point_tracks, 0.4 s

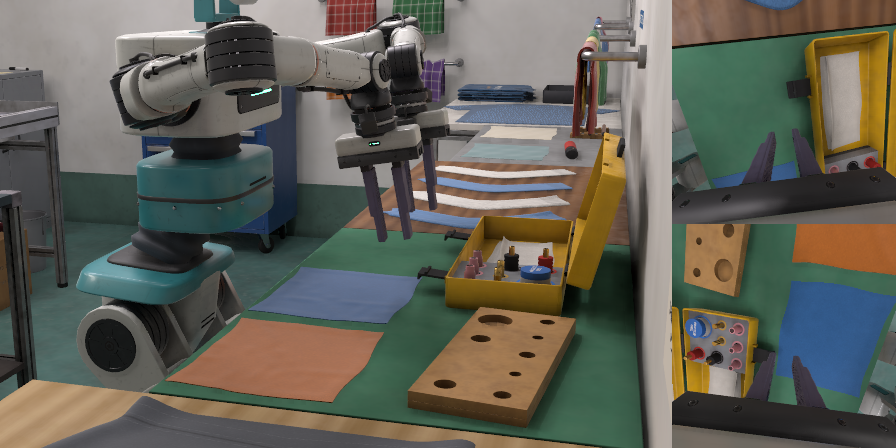R 94 13 1495, 19 95 25, -95 11 31, 30. L 156 -36 1697, 14 98 13, 95 -9 -31, 30. Base. Camera 1265, -1 -97 -23
0: (380.5, 158.7, 1.465)
1: (408.7, 229.2, 1.487)
2: (378.6, 232.4, 1.503)
10: (412.3, 137.9, 1.682)
11: (434.0, 201.9, 1.689)
12: (407.2, 204.5, 1.705)
base: (0.000, 0.000, 0.000)

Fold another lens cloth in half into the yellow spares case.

0: (344.0, 173.5, 1.403)
1: (366.6, 248.9, 1.429)
2: (335.6, 248.8, 1.444)
10: (382.7, 150.2, 1.621)
11: (399.1, 218.2, 1.631)
12: (371.5, 218.2, 1.646)
